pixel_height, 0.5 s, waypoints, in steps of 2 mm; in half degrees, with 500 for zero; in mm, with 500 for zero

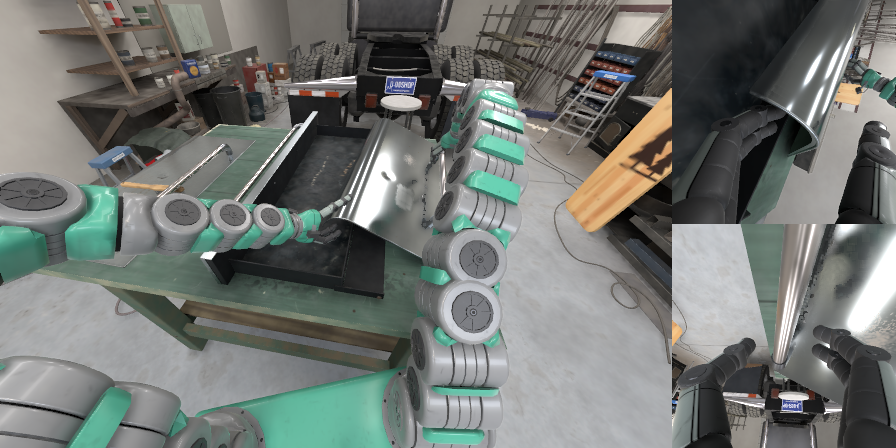R 445 449 841, 13 89 43, -99 8 14, 63, tips 0 -41 145, 12 40 147, -12 40 147. L 2 465 468, 68 51 52, 41 -86 31, 88, tips 0 94 135, 12 -6 144, -12 -15 147. Camera 1495, 0 70 72, 100 0 0

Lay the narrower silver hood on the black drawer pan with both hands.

R442161512500500500483t500509500i500491500m500491500 L334218498500526499501t500501499i500500500m500500500
